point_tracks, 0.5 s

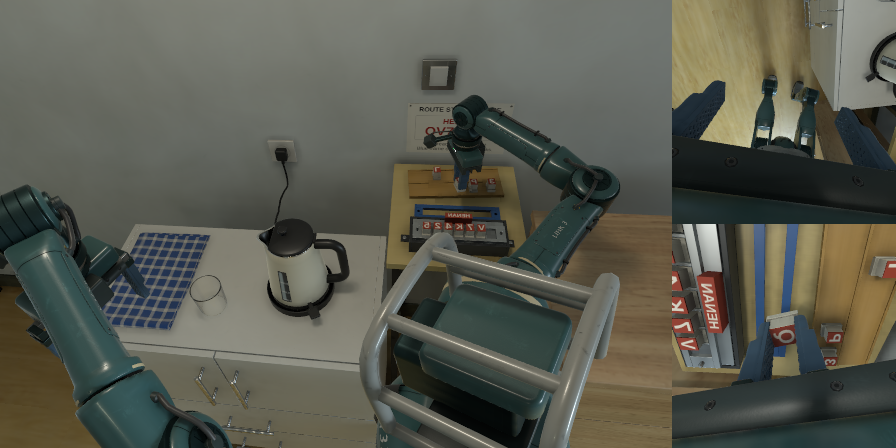R 318 -110 1179, 9 66 75, -17 -73 67, 22. L -312 136 635, 8 67 74, 48 -68 56, 110. Base. Camera 934, -8 -67 -74
0: (464.6, 142.8, 1.090)
1: (462.1, 185.3, 1.166)
2: (456.4, 174.5, 1.193)
10: (63.1, 270.2, 0.546)
11: (141.7, 286.4, 0.671)
12: (70.5, 361.9, 0.598)
base: (0.000, 0.000, 0.000)

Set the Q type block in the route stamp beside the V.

0: (499.0, 176.9, 1.016)
1: (491.0, 217.2, 1.098)
2: (490.0, 211.1, 1.111)
10: (63.1, 270.2, 0.546)
11: (141.6, 286.3, 0.672)
12: (70.4, 361.8, 0.599)
